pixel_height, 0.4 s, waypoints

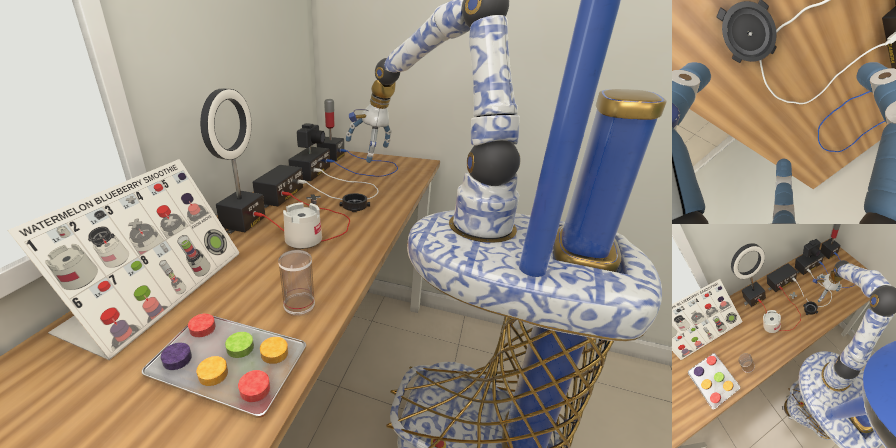R 96 380 1259, -20 95 23, 2 -23 97, 132, tips 0 -74 147, 64 37 147, -64 37 147. Base. Camera 585, -1 47 88, 100 3 0

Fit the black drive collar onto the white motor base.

R353185078477463472501t500500500i500500500m500500500 B500500500
